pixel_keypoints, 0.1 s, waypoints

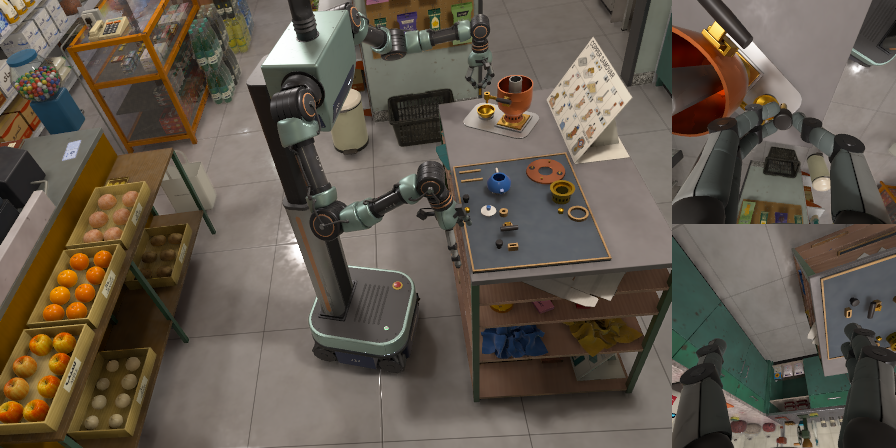R 342 48 1460, 46 68 58, 28 -73 63, 126, tips 0 -75 146, 12 74 147, -12 74 147. L 560 -544 2078, 19 68 70, -97 22 5, 12, tips 0 16 145, 12 -13 147, -12 -14 147. Base. Camera 2268, -19 -68 -70

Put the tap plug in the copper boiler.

R608479500619555500627496500t500500500i500500500m500500500 L646246519644288518648285520t500494498i500505498m500506498 B500500500
